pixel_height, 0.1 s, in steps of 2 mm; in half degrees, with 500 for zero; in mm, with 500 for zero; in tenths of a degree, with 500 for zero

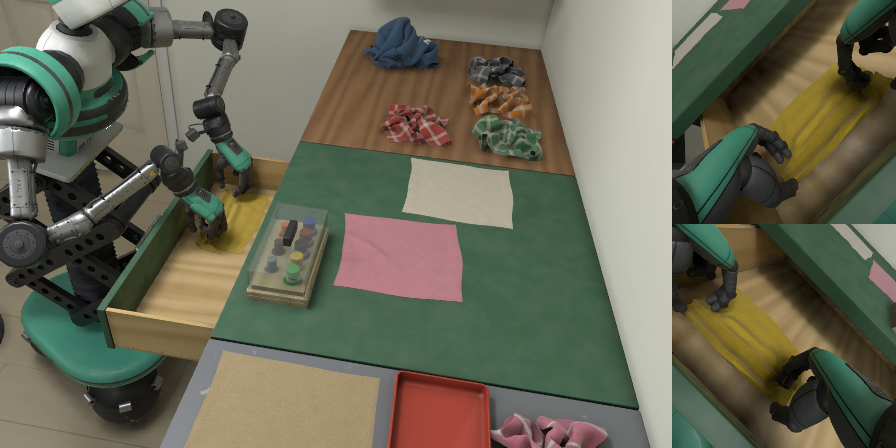R -279 901 1142, -23 97 4, 97 23 4, 29, tips 15 25 124, 24 69 126, 6 68 126, -10 40 66, -21 39 60. L -242 902 1329, -22 97 4, -91 -22 36, 29, tips 15 -25 124, 24 -69 125, 7 -68 125, -10 -40 66, -22 -40 59. Base. Camera 1643, 3 60 80, 100 -5 0

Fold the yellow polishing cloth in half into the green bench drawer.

R200228372502500507501t500499500i500501500m500501500r500500500l499500500 L227186371502500507501t500501500i500499500m500500500r500500499l500500500 B500500500
